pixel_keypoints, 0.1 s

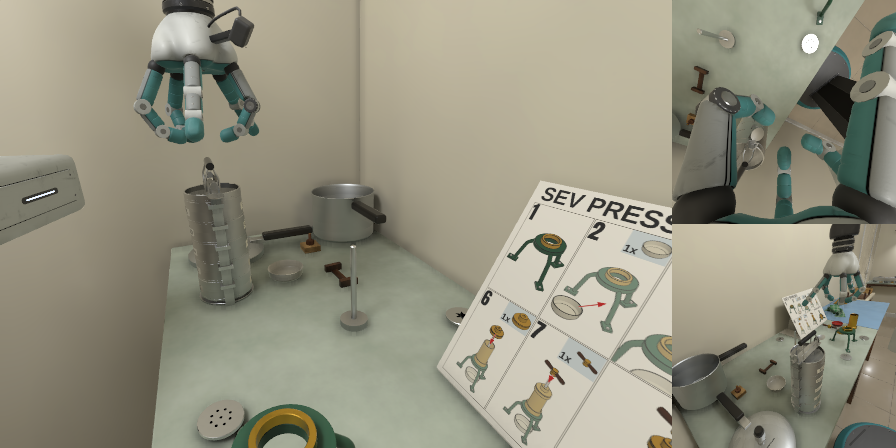R -176 -110 472, 3 96 27, -100 1 4, 43, tips 0 -30 133, 113 -37 129, 17 24 133, -17 24 133, -113 -36 129. Base. Camera 373, -2 -95 -33

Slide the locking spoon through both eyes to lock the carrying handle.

done
